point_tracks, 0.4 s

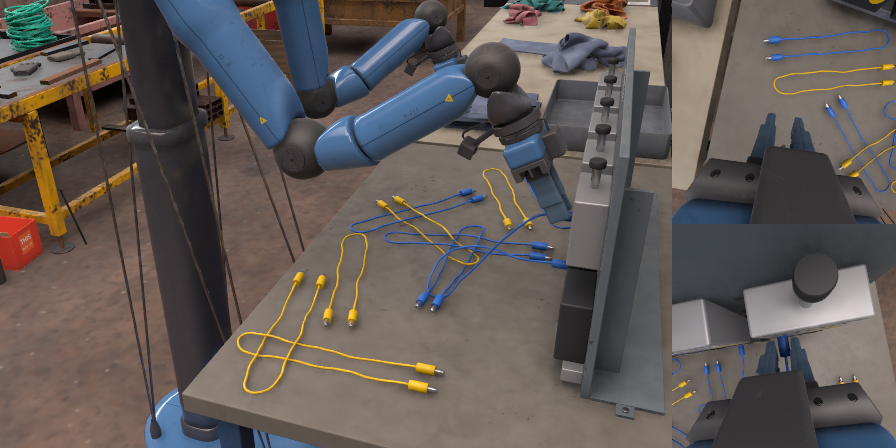R 321 -22 992, 48 84 24, -37 44 -82, 20. L 304 -279 1638, 39 86 32, -29 45 -85, 24. Base. Camera 681, -4 -89 -46
0: (522.5, 135.4, 0.964)
1: (558.7, 202.2, 1.009)
2: (555.8, 214.0, 0.976)
10: (445.4, 58.8, 1.599)
11: (461.4, 108.8, 1.619)
12: (463.9, 103.2, 1.656)
base: (0.000, 0.000, 0.000)

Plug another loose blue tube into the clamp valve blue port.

0: (517.8, 132.6, 0.965)
1: (554.2, 199.0, 1.011)
2: (550.8, 211.8, 0.975)
10: (447.3, 60.4, 1.598)
11: (463.9, 110.2, 1.620)
12: (465.4, 104.5, 1.657)
